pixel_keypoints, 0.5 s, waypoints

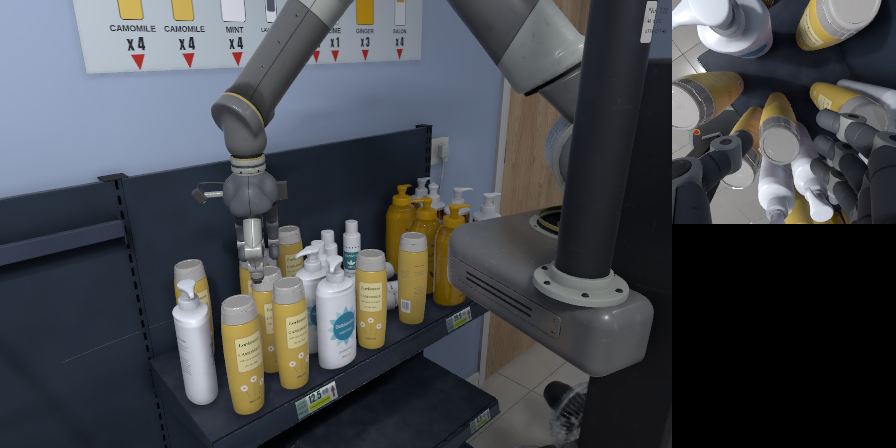R -149 68 905, 3 92 38, -11 -38 92, 65, tips 0 -46 176, 30 43 178, 0 43 178, -30 43 178. Base. Camera 601, -3 -94 -33

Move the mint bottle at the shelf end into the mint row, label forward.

R368452433386556455362538417t500511499i500492500m500492500r500492500 B500500500
